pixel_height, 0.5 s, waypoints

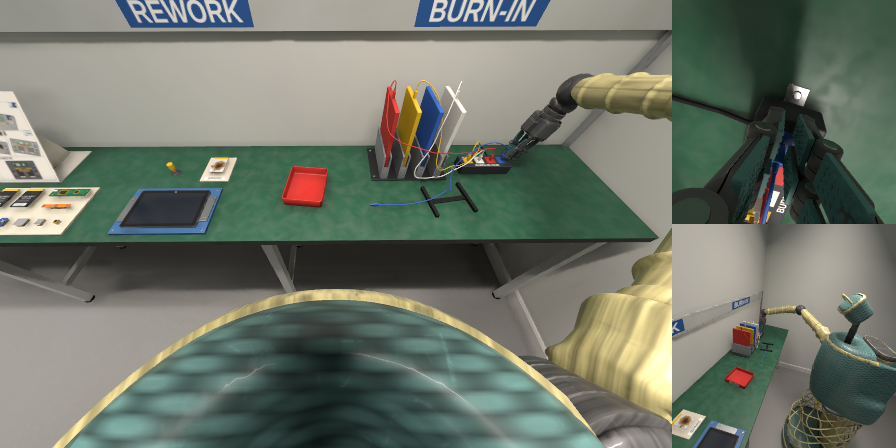R 669 538 716, -21 98 2, 0 2 -100, 12. Base. Camera 608, 0 81 58, 100 0 0

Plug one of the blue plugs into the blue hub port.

R512152073501500497488 B500500500
